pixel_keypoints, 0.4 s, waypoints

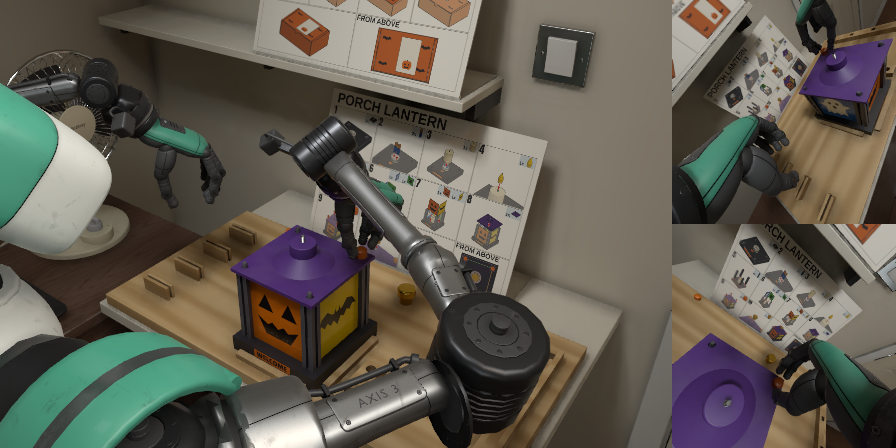R 36 29 974, 0 86 52, 60 -41 68, 21, tips 15 28 124, 23 65 125, 6 64 125, -10 43 56, -22 42 51. L -229 -43 1060, 0 85 52, -94 18 -30, 41, tips 15 -19 124, 21 -75 126, 4 -75 125, -13 -75 122, -27 -77 109. Base. Camera 1556, 0 -86 -52

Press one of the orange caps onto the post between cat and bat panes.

R525415498514535497532515500t500500500i500501500m500502500r500496506l501498508 L347353500t500500501i500500500m500501500l500500500 B500500500
